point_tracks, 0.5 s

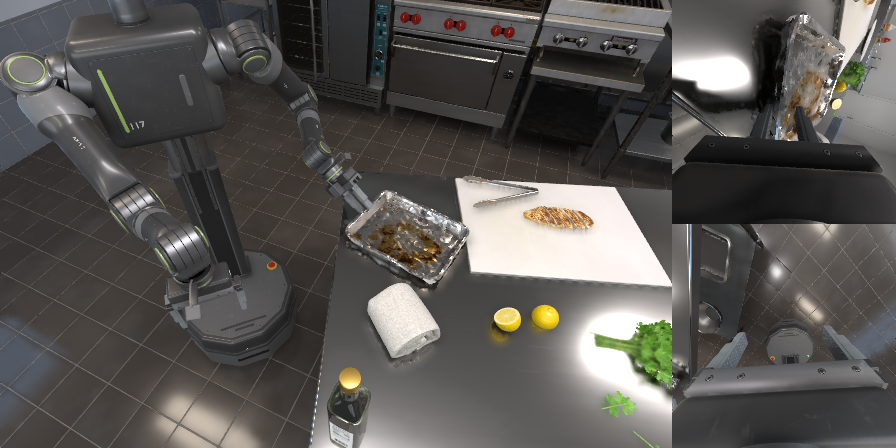R -251 180 775, 1 68 73, -94 26 -23, 110. L 85 -50 1128, 68 73 14, 50 -31 -81, 32. Camera 834, -1 -68 -73
0: (196.4, 277.3, 0.687)
1: (244.1, 301.0, 0.790)
2: (180.1, 320.9, 0.760)
10: (336.3, 176.5, 1.111)
11: (368.3, 203.2, 1.107)
12: (358.6, 209.2, 1.149)

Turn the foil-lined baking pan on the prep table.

0: (196.2, 277.0, 0.687)
1: (244.1, 300.7, 0.790)
2: (180.0, 320.7, 0.761)
10: (337.0, 157.9, 1.082)
11: (366.7, 188.8, 1.086)
12: (356.7, 192.8, 1.130)
